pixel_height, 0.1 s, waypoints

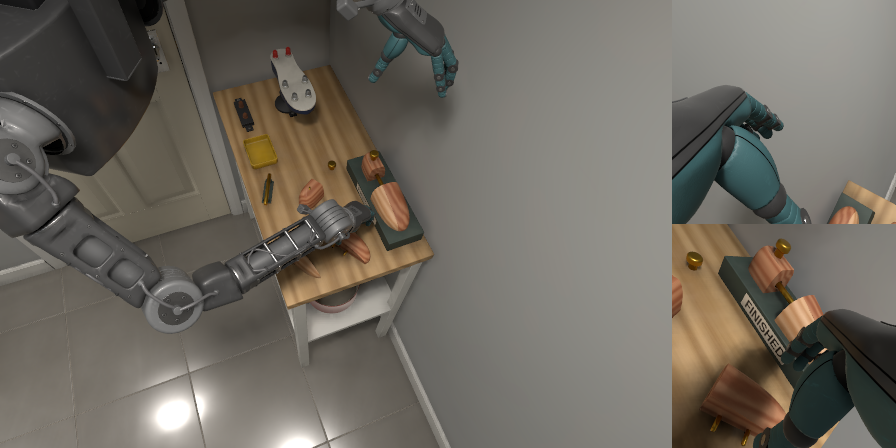R 75 1003 559, 1 100 -1, 62 0 78, 76, tips 15 2 124, 21 92 126, 4 93 125, -13 93 122. L 141 510 567, 0 100 0, -98 0 21, 96, tips 15 12 123, 21 -106 124, 4 -106 125, -13 -107 122. Base. Camera 1108, 3 87 50, 100 -4 0

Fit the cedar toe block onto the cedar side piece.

R349229077501495500499i500499500m500500500r500500500 L408081598 B500500500
